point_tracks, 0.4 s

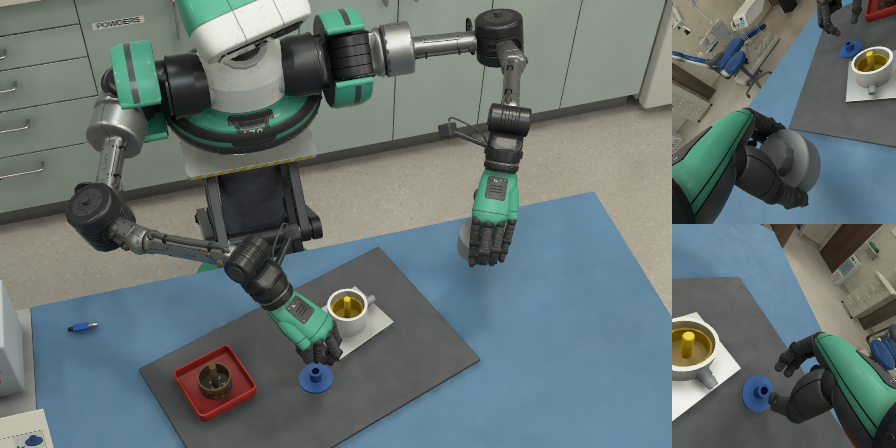R -35 212 1617, 3 67 74, 87 35 -35, 28, tips 15 25 124, 24 68 126, 7 69 125, -10 40 66, -22 39 59. L 255 28 1698, 0 68 74, 23 -72 66, 79, tips 15 1 125, 21 -97 127, 4 -89 126, -12 -92 122, -27 -93 108. Base. Camera 2294, -1 -67 -74
0: (310.9, 305.6, 1.528)
1: (301.9, 342.8, 1.625)
2: (326.4, 354.1, 1.609)
3: (0.015, 0.025, 0.124)
4: (0.024, 0.068, 0.126)
5: (0.007, 0.069, 0.125)
6: (-0.010, 0.040, 0.066)
7: (-0.022, 0.039, 0.059)
10: (486.8, 191.3, 1.609)
11: (482.3, 218.6, 1.730)
12: (475.3, 259.4, 1.665)
13: (0.015, 0.001, 0.125)
14: (0.021, -0.097, 0.127)
15: (0.004, -0.089, 0.126)
16: (-0.012, -0.092, 0.122)
17: (-0.027, -0.093, 0.108)
base: (0.000, 0.000, 0.000)

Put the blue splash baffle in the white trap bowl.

0: (310.6, 313.8, 1.540)
1: (301.8, 350.6, 1.637)
2: (325.8, 361.7, 1.620)
3: (0.016, 0.026, 0.124)
6: (-0.010, 0.040, 0.065)
7: (-0.021, 0.039, 0.059)
10: (486.8, 191.0, 1.609)
11: (481.9, 221.4, 1.725)
12: (475.9, 255.9, 1.670)
13: (0.015, -0.017, 0.126)
14: (0.019, -0.092, 0.128)
15: (0.005, -0.083, 0.126)
